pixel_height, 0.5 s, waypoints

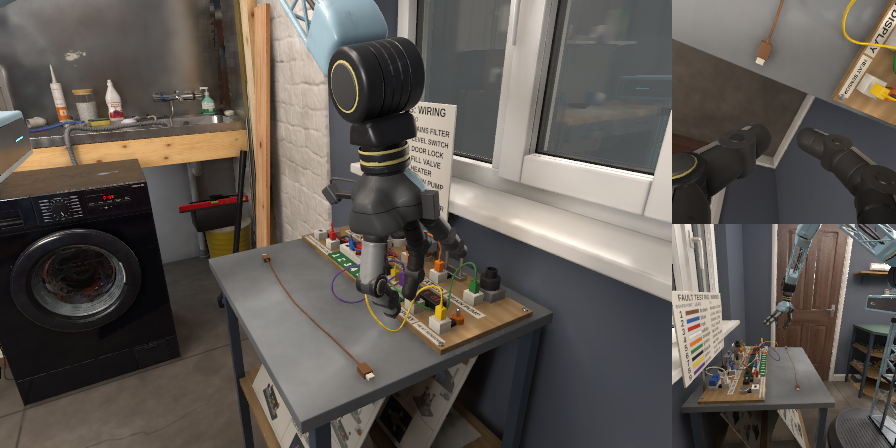R 81 291 486, 14 99 3, 64 -11 76, 20, tips 0 -23 176, 30 125 157, 0 21 178, -30 123 158. Base. Camera 447, -1 36 93, 100 2 0

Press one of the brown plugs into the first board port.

R376323104503538510499t500500500i500500500m500500499r500502498 B500500500
